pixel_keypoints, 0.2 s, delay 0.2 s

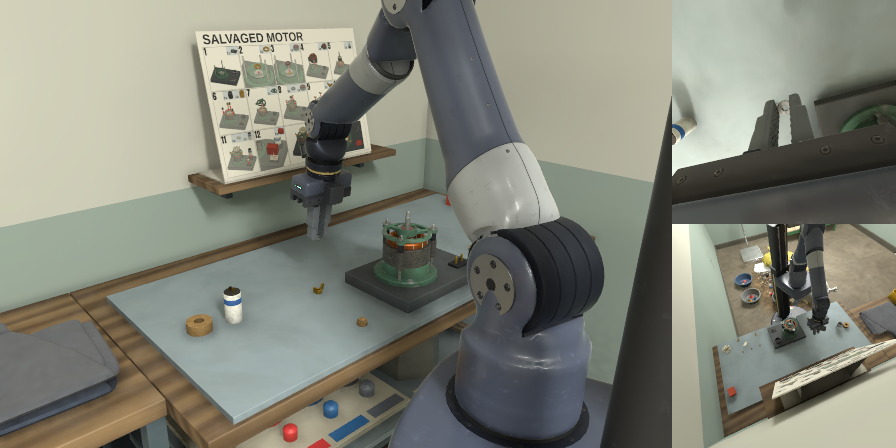R -36 14 1081, -10 88 46, 75 -23 62, 15. Base. Camera 514, 0 -94 -35

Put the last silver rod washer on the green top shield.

R529395457517487463525483455 B500500500
